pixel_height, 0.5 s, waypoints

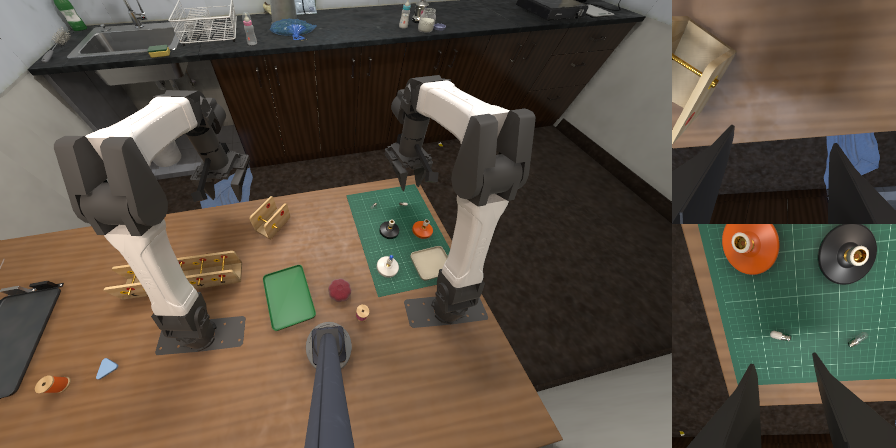R 216 517 495, 5 100 -1, -95 4 -31, 44. L -309 522 455, 2 100 5, -99 2 11, 75. Camera 634, 0 82 57, 100 0 0

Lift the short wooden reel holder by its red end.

R386193143527427493490 L268203105492553504500
